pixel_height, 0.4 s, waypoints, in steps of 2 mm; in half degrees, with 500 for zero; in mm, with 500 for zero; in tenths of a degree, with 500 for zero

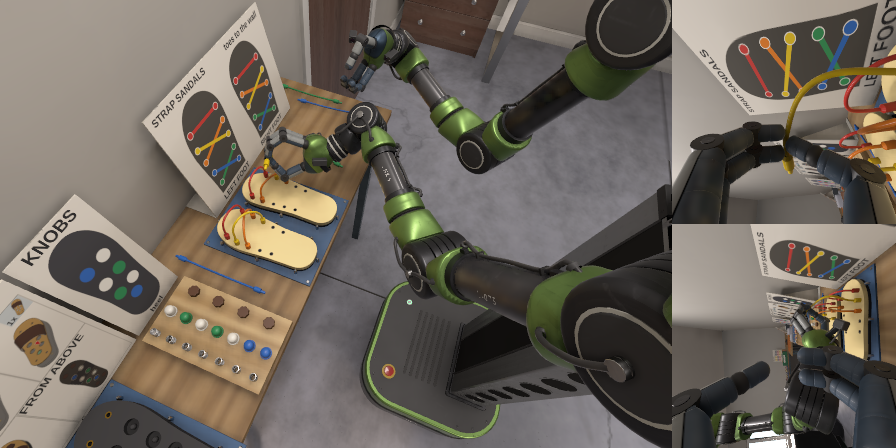R 38 515 664, -64 8 -76, 1 99 10, 26, tips 0 -22 129, 12 21 131, -12 22 130. L -138 602 509, -98 -11 -13, -5 92 -39, 0, tips 0 10 130, 12 -8 131, -12 -6 131. Base. Camera 1586, 3 87 49, 100 -3 0

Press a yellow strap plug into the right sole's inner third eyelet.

R345075535500500500501t500499500i500501500m500500500 L264170478570499483501t500493496i500505497m500505498 B500500500
